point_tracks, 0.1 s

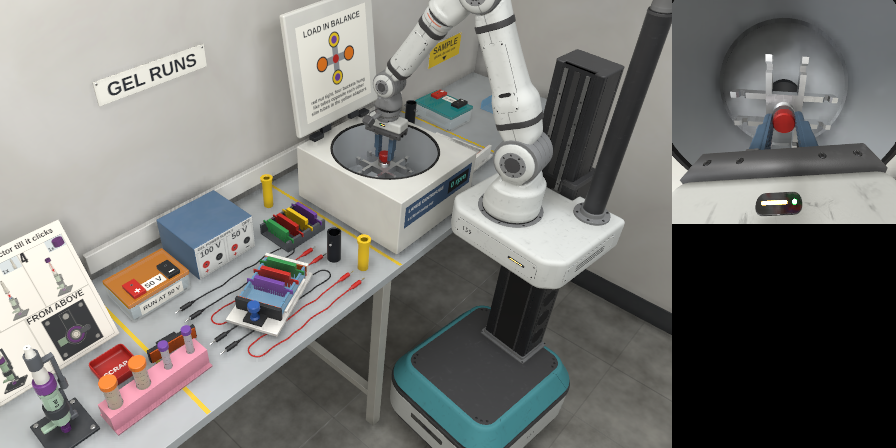R 140 -202 1753, -1 78 63, -82 -37 44, 30. Base. Camera 1117, 0 -78 -63
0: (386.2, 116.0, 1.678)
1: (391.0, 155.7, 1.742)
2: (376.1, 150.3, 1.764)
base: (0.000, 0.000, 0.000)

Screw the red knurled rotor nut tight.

0: (386.0, 116.1, 1.679)
1: (385.7, 154.6, 1.749)
2: (381.9, 151.3, 1.762)
